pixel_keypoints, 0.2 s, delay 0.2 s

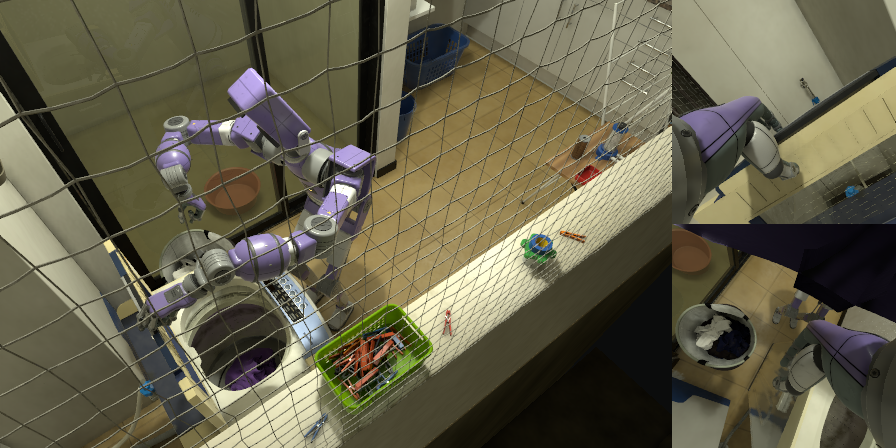R -536 -14 1716, -42 77 48, 74 -2 67, 9, tips 15 30 124, 16 65 125, 7 43 74, -10 40 66. L -446 247 1179, -41 75 52, 74 -7 67, 32, tips 15 -14 124, 15 -79 125, 6 -44 74, -10 -40 66. Base. Camera 2300, -2 -62 -79

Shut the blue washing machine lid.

R361453500349493502354493498t500500500i500500500m500500500r500500500 L353584524347632518331637521t500500500i500500500m500500500r500500500 B500500500
